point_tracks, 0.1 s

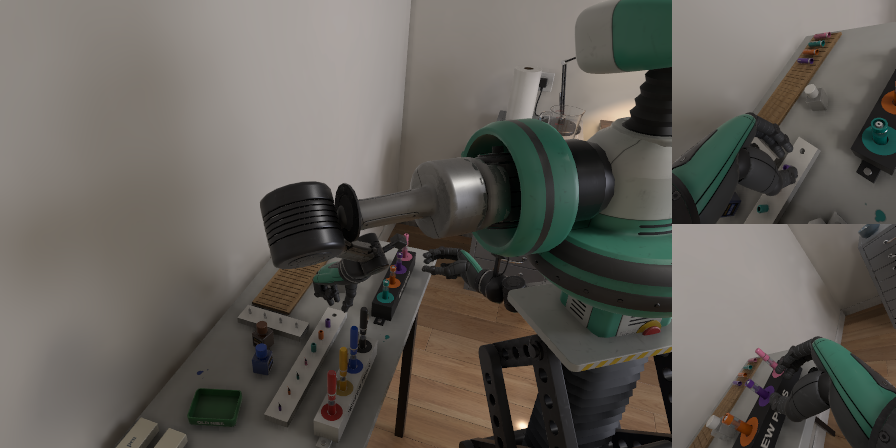R 227 97 1278, -95 6 30, 23 -53 82, 26, tips 15 26 124, 24 68 126, 7 68 125, -10 40 66, -22 39 59. L 7 173 1150, 0 84 54, 66 40 -63, 20, tips 15 -29 124, 24 -64 126, 6 -65 125, -10 -40 66, -21 -39 60. Base. Camera 840, 0 -84 -54
0: (478.2, 260.7, 1.242)
1: (426.7, 268.1, 1.259)
2: (428.3, 256.9, 1.297)
3: (0.015, 0.026, 0.124)
4: (0.024, 0.068, 0.126)
5: (0.007, 0.068, 0.125)
6: (-0.010, 0.040, 0.066)
7: (-0.022, 0.039, 0.059)
10: (338.3, 257.6, 1.085)
11: (344.3, 306.1, 1.137)
12: (332.3, 297.1, 1.162)
13: (0.015, -0.029, 0.124)
14: (0.024, -0.064, 0.126)
15: (0.006, -0.065, 0.125)
16: (-0.010, -0.040, 0.066)
17: (-0.021, -0.039, 0.060)
base: (0.000, 0.000, 0.000)

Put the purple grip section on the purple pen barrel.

0: (478.2, 260.4, 1.241)
1: (426.7, 267.7, 1.258)
2: (428.2, 256.6, 1.296)
5: (0.006, 0.068, 0.126)
10: (332.8, 264.3, 1.076)
11: (340.4, 312.4, 1.129)
12: (326.1, 304.7, 1.150)
13: (0.015, -0.030, 0.124)
14: (0.023, -0.065, 0.125)
17: (-0.021, -0.039, 0.059)
